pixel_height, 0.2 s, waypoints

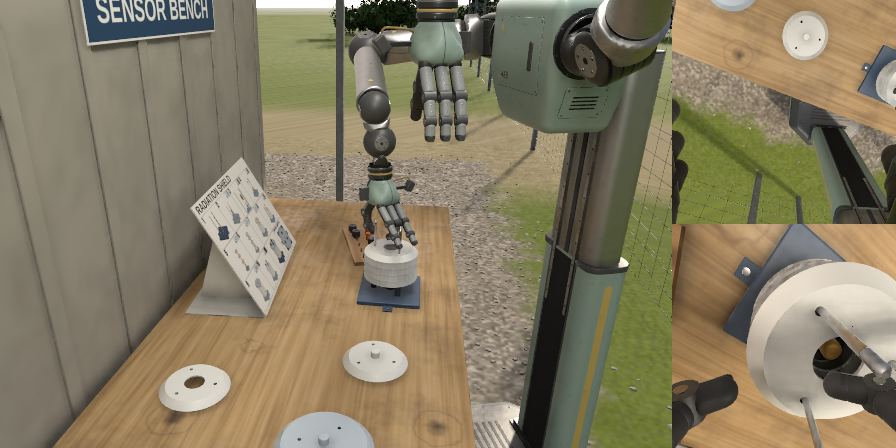R 111 522 1208, 4 100 -9, 52 -10 -85, 51, tips 0 -37 132, 23 98 133, 0 31 131, -23 100 131. L 147 164 838, 0 100 1, -15 -1 99, 126, tips 0 76 145, 23 -74 147, 0 -74 147, -23 -74 147. Base. Camera 660, 0 38 93, 100 0 0

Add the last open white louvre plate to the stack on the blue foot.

R374218179500502500499t500503498i500504497m500501500r500501499 L429119496 B500500500
